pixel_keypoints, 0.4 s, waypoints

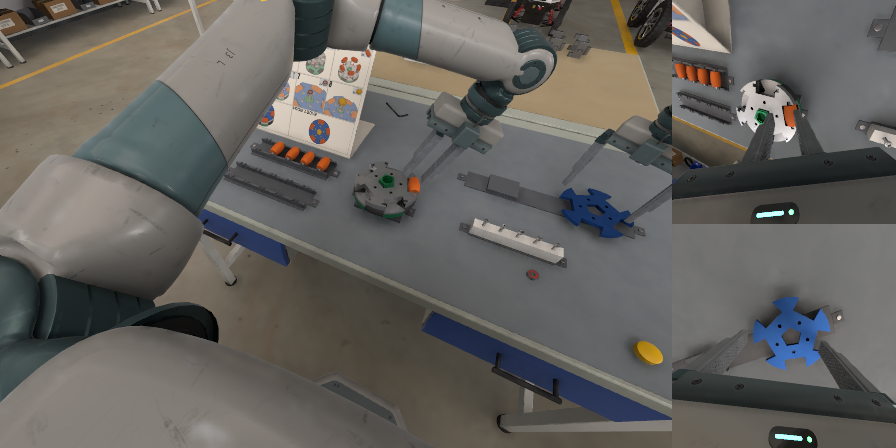R 600 -62 629, 0 60 80, 56 66 -50, 128. L 181 -112 615, -38 50 78, 91 36 21, 35. Base. Camera 525, 0 -60 -80

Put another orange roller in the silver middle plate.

R806394500729430500796488500 L530319574525393562503380579 B500500500
